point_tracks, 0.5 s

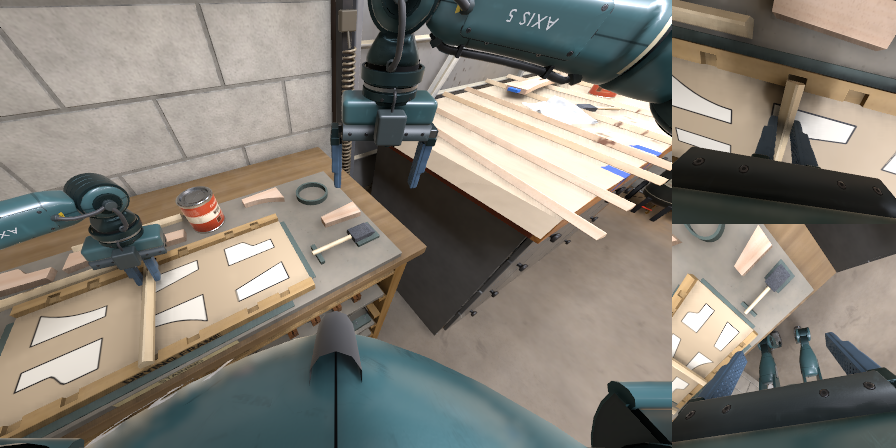R 63 -73 359, 0 69 72, 100 0 0, 110. L -414 116 493, -13 78 62, 86 -22 46, 19. Base. Head 0 46. Camera 485, 0 -70 -72
0: (387.3, 94.8, 0.272)
1: (334.0, 177.5, 0.359)
2: (415.1, 177.7, 0.359)
10: (121.9, 235.2, 0.419)
11: (157.6, 272.8, 0.502)
12: (135.6, 278.6, 0.484)
base: (0.000, 0.000, 0.000)
head: (0.000, 0.803)

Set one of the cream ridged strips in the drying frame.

0: (385.5, 95.0, 0.275)
1: (333.1, 177.4, 0.361)
2: (413.8, 177.4, 0.361)
10: (122.3, 241.0, 0.430)
11: (158.4, 275.2, 0.514)
12: (147.7, 278.9, 0.506)
head: (0.001, 0.801)
